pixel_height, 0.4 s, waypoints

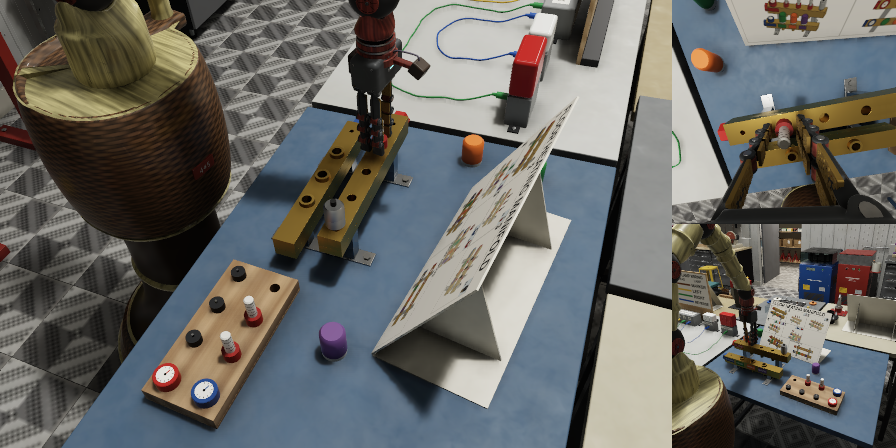R 25 719 888, 0 100 0, -52 0 -85, 40. Base. Camera 859, -6 73 68, 100 8 0

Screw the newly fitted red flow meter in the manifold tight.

R378134140500500500460
